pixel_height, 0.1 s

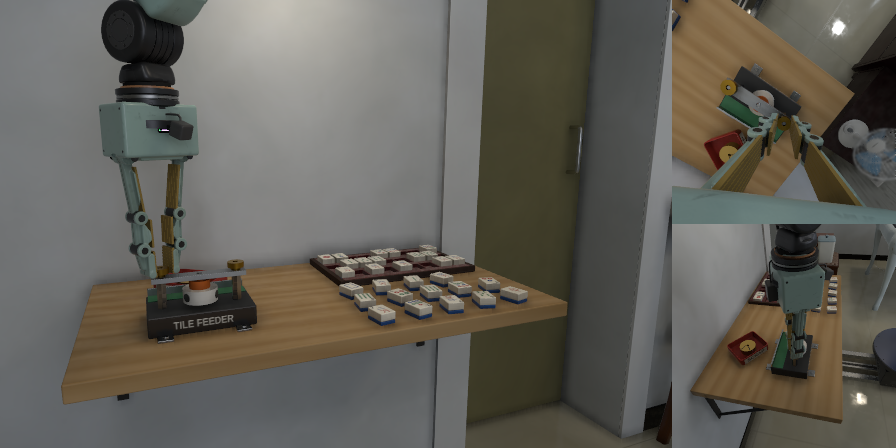R -281 197 759, 0 100 0, -67 0 -74, 25. Camera 312, 0 18 98, 100 0 0

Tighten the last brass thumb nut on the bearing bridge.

R159258115500540500494
